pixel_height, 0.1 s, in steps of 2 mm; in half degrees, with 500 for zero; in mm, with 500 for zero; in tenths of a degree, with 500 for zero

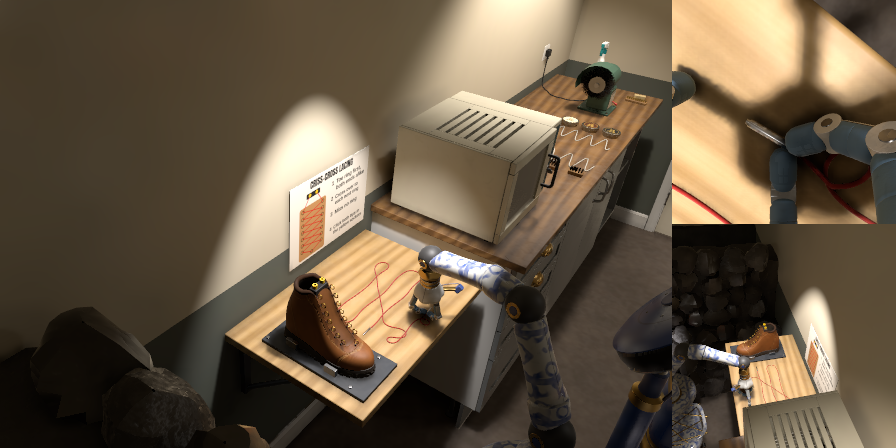R 347 1237 1414, 11 98 18, -51 21 -83, 45, tips 0 -71 147, 9 5 133, -9 5 133. Base. Camera 2038, 3 54 84, 100 -5 0

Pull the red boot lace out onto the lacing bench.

R427312400500500500480t500510502i490494492m510495492 B500500500
